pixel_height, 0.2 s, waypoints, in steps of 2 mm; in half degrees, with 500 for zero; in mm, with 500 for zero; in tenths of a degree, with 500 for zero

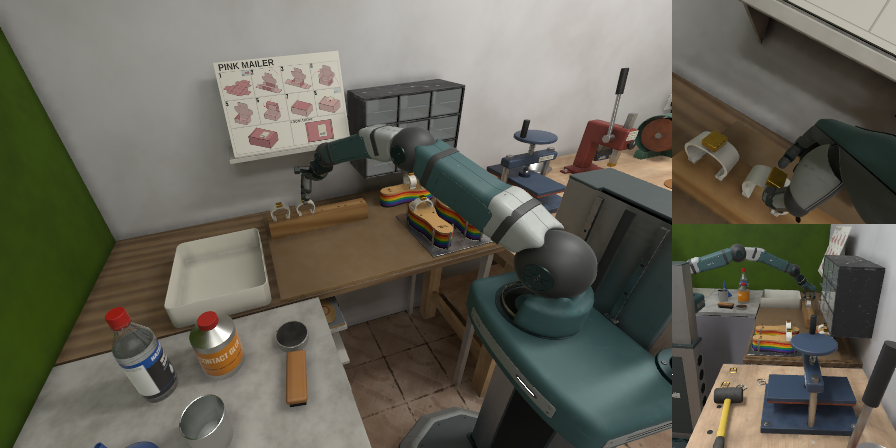R -151 544 1036, -27 96 -7, -28 0 96, 17, tips 16 24 124, 15 70 125, 6 43 74. Base. Camera 1581, -3 54 84, 100 6 0

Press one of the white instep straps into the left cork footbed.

R303197519500498499483t500509499i501491499m500500500 B499500500
